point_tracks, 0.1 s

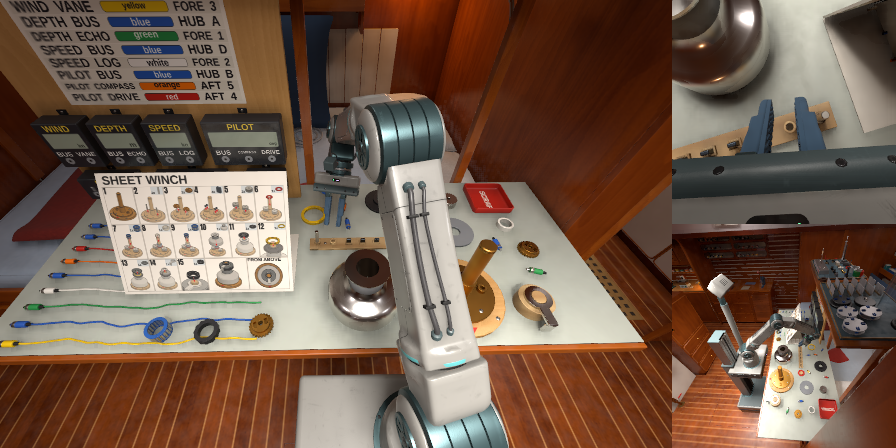R -8 -8 737, -12 97 21, -98 -15 14, 20. Base. Head -1 47. Camera 647, 0 -68 -73
0: (337.5, 173.4, 0.713)
1: (339.4, 221.1, 0.734)
2: (324.5, 218.9, 0.740)
base: (0.000, 0.000, 0.000)
head: (-0.014, 0.823)

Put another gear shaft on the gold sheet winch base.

0: (324.0, 174.2, 0.725)
1: (325.3, 221.1, 0.747)
2: (310.8, 218.5, 0.753)
